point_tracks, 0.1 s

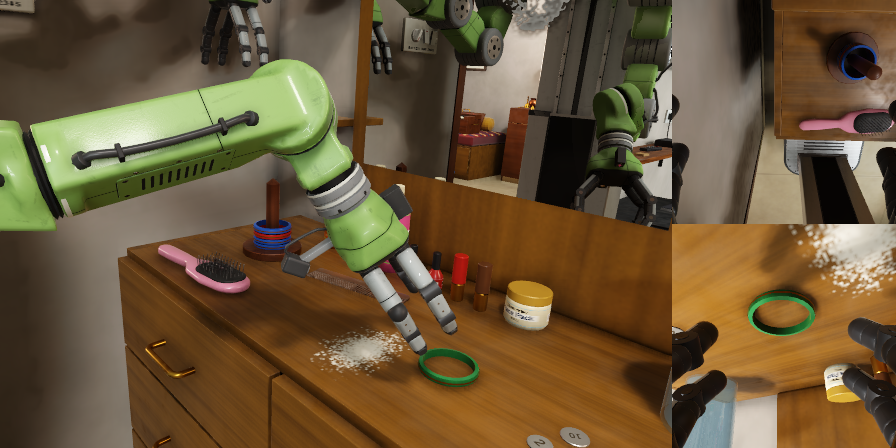R 86 95 550, 51 78 36, -22 -29 93, 81, tips 18 -49 146, 18 48 147, -18 48 147, -18 -49 147. L -194 -311 944, -6 96 28, 67 25 -70, 126, tips 18 74 147, 18 -74 147, -18 -74 147, -18 74 147. Camera 324, 5 -96 -29
0: (359.5, 223.8, 0.506)
1: (431.1, 331.7, 0.503)
2: (397.2, 290.1, 0.597)
3: (0.018, -0.049, 0.146)
4: (0.018, 0.048, 0.147)
5: (-0.018, 0.048, 0.147)
6: (-0.018, -0.049, 0.147)
10: (232.3, -11.1, 0.910)
11: (253.7, 58.9, 0.893)
12: (212.8, 57.4, 0.995)
13: (0.018, 0.074, 0.147)
14: (0.018, -0.074, 0.147)
15: (-0.018, -0.074, 0.147)
16: (-0.018, 0.074, 0.147)

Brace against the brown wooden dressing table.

0: (363.4, 225.9, 0.507)
1: (434.9, 333.6, 0.504)
2: (400.3, 291.7, 0.598)
3: (0.018, -0.048, 0.147)
4: (0.018, 0.049, 0.147)
5: (-0.018, 0.049, 0.147)
10: (231.5, -12.4, 0.909)
11: (253.9, 57.4, 0.893)
12: (212.7, 56.5, 0.995)
